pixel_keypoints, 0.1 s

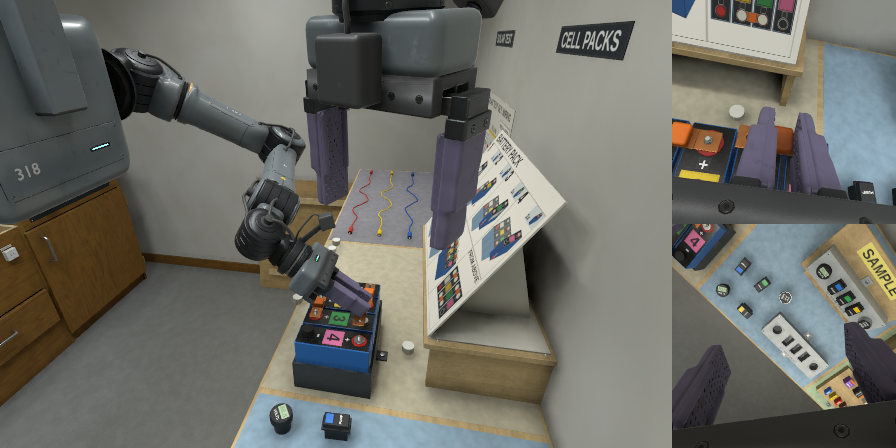R 35 -16 271, 5 87 50, 73 31 -61, 94. L 43 135 628, 82 57 10, -20 44 -87, 17. Base. Camera 563, -2 -89 -45

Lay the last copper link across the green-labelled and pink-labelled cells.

R550193501492439501617504501 L467574498523641502525623494 B500500500
